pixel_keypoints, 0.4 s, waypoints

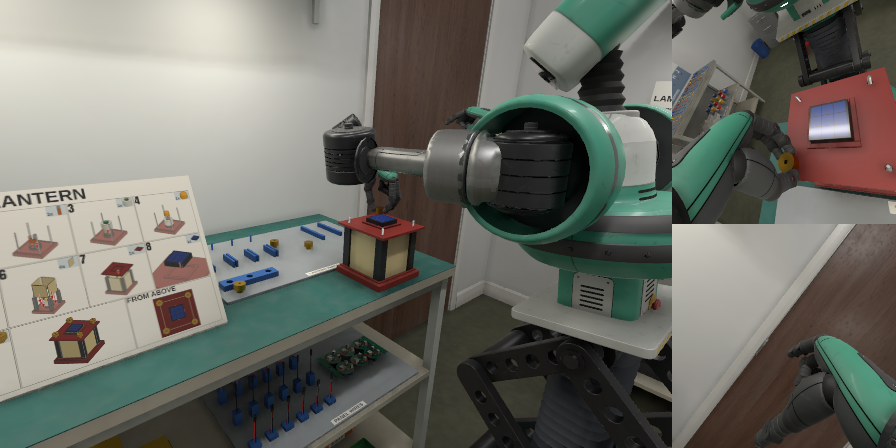R 396 -289 1244, -43 56 71, -45 -82 37, 72, tips 16 -12 123, 15 106 123, 6 44 74, -10 40 66, -21 39 59. L 116 -43 1006, -4 95 31, -94 -13 30, 18, tips 16 -30 124, 24 -62 125, 6 -63 125, -10 -42 56, -22 -42 51. Base. Camera 416, 4 -95 -30

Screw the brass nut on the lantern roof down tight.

R646324500627380501613353499t500500500m500500500l500500500 L546405501539472499548474501t498487496i499508498m500506498r500500500l500500500 B500500500
